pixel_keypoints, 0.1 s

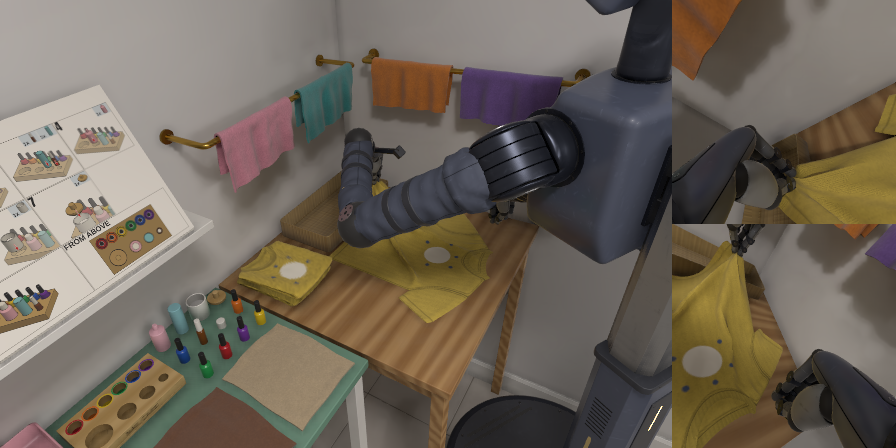R 417 -12 1219, 6 76 65, -22 -62 75, 0, tips 13 43 122, 22 50 126, 3 51 126, -13 51 121, -28 53 109. L 114 -134 1381, 5 71 70, -31 68 -67, 0, tips 15 -38 124, 22 -50 126, 4 -47 125, -12 -47 122, -27 -49 110. Base. Camera 858, -8 -81 -58

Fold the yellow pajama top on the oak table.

R666435501660495501656488501t501498501i501502501m500501500r500503501l499503501 L538380500t506460476i496526486m500512493r500500500l500500500 B500500500
